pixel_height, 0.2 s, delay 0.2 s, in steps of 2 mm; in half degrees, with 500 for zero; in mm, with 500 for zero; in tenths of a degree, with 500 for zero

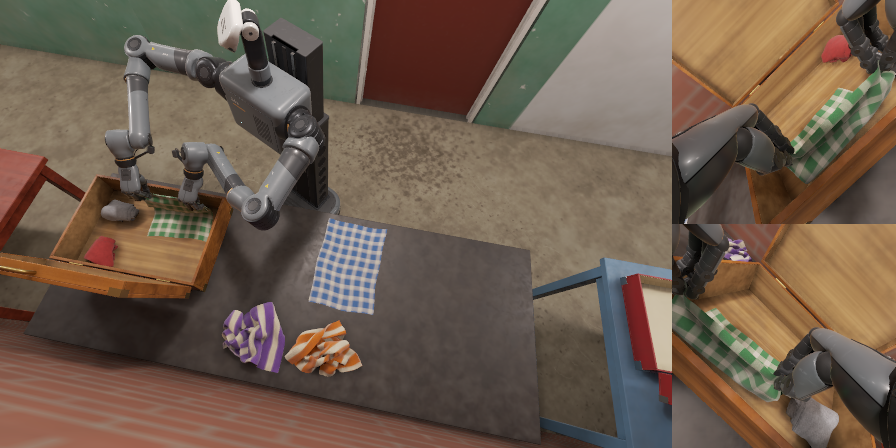R -703 1097 582, 0 100 -1, 0 -1 -100, 0, tips 17 39 124, 24 51 125, 6 50 125, -13 47 121. L -512 1098 550, -1 100 0, 34 0 94, 0, tips 14 -40 124, 24 -52 125, 6 -51 125, -13 -48 121. Base. Camera 1999, 2 92 39, 100 -3 0

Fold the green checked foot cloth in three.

R149192443500500500500t506540476i498474486m500488493r499501500 L197200443500500500500t509457475i498526486m500514492r500500500 B500500500
